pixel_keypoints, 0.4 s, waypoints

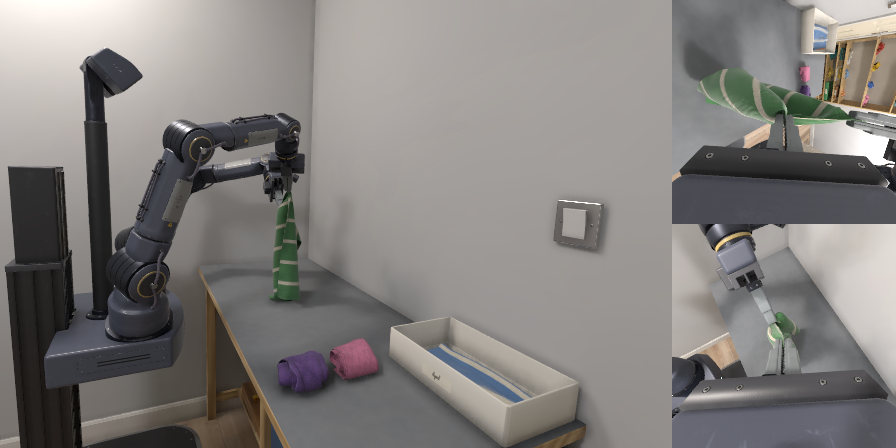R -160 -125 1283, -6 70 71, 100 4 4, 2. L -194 -64 1371, 29 76 -58, 19 -65 -74, 2. Base. Camera 1231, 4 -99 -14

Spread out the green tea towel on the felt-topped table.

R450396497450441499454441498 L438437500445470503445473497
